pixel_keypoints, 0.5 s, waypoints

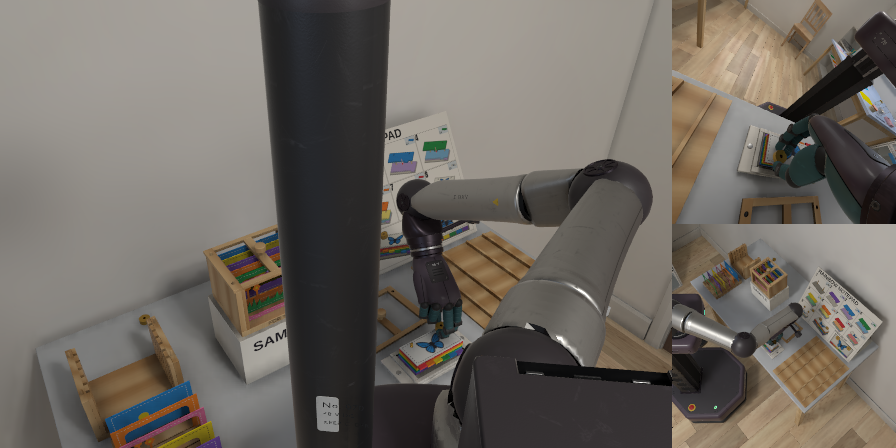R 196 186 1049, 1 82 57, 28 55 -79, 15, tips 15 33 124, 24 62 125, 6 62 125, -10 43 55, -22 42 51. Base. Camera 811, -1 -82 -57

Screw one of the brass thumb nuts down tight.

R610572500598635502607657498t500496500i500504500m500504500r500500500l501499501 B500500500
